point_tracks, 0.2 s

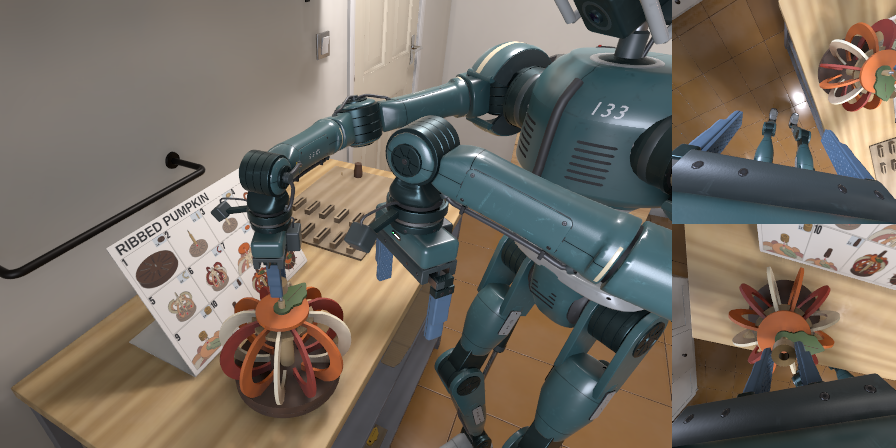R -100 101 748, 2 84 54, 3 -54 84, 30. L 93 97 572, 1 84 54, -41 -49 77, 110. Base. Camera 719, -1 -84 -54
0: (270.3, 222.9, 0.684)
1: (275.0, 291.6, 0.727)
2: (279.1, 272.5, 0.770)
10: (414.1, 219.9, 0.507)
11: (381.6, 268.5, 0.622)
12: (434.9, 330.6, 0.522)
base: (0.000, 0.000, 0.000)

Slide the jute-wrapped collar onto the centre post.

0: (270.5, 223.9, 0.684)
1: (276.5, 286.4, 0.740)
2: (278.1, 278.8, 0.757)
10: (414.2, 219.9, 0.506)
11: (381.6, 268.5, 0.622)
12: (435.0, 330.6, 0.522)
